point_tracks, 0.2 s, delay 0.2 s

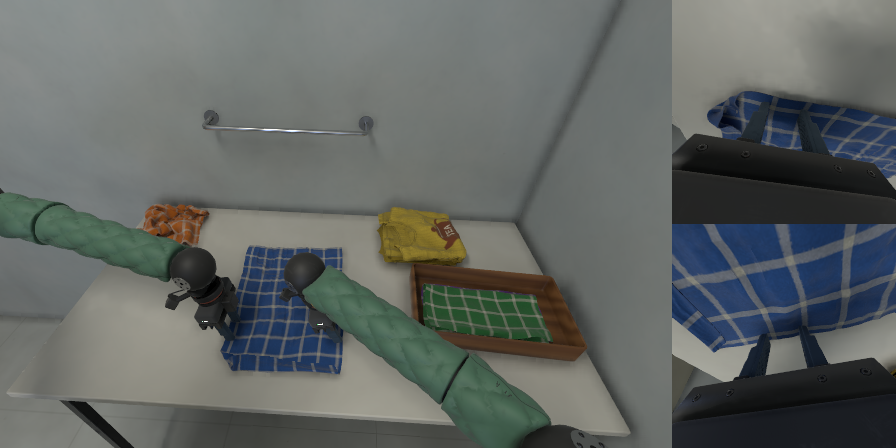R 3 257 825, 32 74 59, 5 -64 77, 41. L -253 251 823, 19 76 62, 6 -64 77, 41. Base. Camera 745, 2 -77 -64
0: (319.0, 298.1, 0.754)
1: (335.7, 339.2, 0.801)
2: (336.9, 317.3, 0.848)
10: (210.7, 294.8, 0.749)
11: (234.8, 315.3, 0.847)
12: (227.5, 337.0, 0.800)
base: (0.000, 0.000, 0.000)

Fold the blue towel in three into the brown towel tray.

0: (319.3, 299.1, 0.757)
1: (335.9, 340.0, 0.804)
2: (337.0, 318.1, 0.851)
10: (211.4, 296.1, 0.752)
11: (235.4, 316.4, 0.849)
12: (228.1, 338.1, 0.803)
